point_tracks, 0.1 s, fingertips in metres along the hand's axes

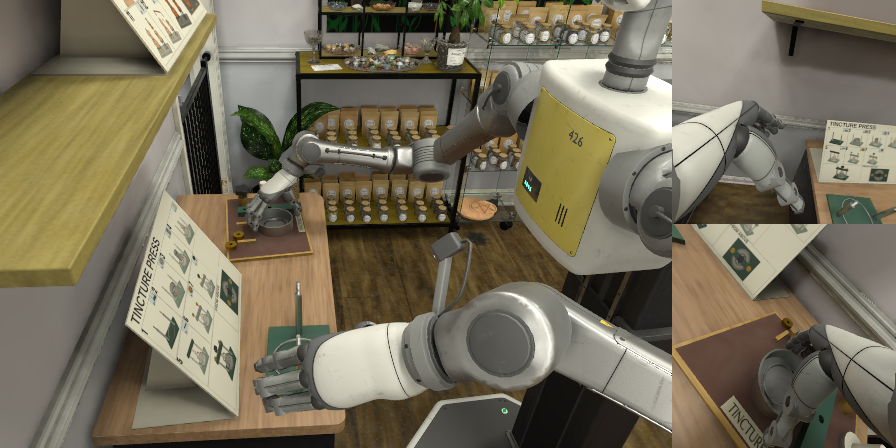R -171 -9 1448, -2 83 55, -86 27 -43, 104, tips 8 -18 128, 25 121 129, 7 121 130, -11 122 126. L -19 148 561, -28 27 92, 92 -20 33, 104, tips 9 10 133, 25 -112 135, 6 -113 135, -11 -113 131. Base. Camera 1600, 2 -83 -56
0: (273.4, 183.2, 1.382)
1: (294.7, 214.4, 1.475)
2: (255.2, 225.8, 1.421)
3 thumb: (0.008, -0.018, 0.128)
4 index: (0.025, 0.121, 0.129)
5 middle: (0.007, 0.121, 0.130)
6 ring: (-0.011, 0.122, 0.126)
10: (350.9, 353.6, 0.451)
11: (368.2, 341.4, 0.582)
12: (263.7, 373.1, 0.541)
13 thumb: (0.009, 0.010, 0.133)
14 index: (0.025, -0.112, 0.135)
15 middle: (0.006, -0.113, 0.135)
16 ring: (-0.011, -0.113, 0.131)
base: (0.000, 0.000, 0.000)

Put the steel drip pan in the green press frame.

0: (273.3, 183.2, 1.382)
1: (294.7, 214.4, 1.475)
2: (255.2, 225.8, 1.421)
3 thumb: (0.008, -0.015, 0.130)
4 index: (0.025, 0.119, 0.131)
5 middle: (0.007, 0.118, 0.132)
6 ring: (-0.011, 0.120, 0.128)
10: (350.8, 353.8, 0.450)
11: (368.1, 341.5, 0.582)
12: (263.7, 373.2, 0.541)
15 middle: (0.007, -0.113, 0.135)
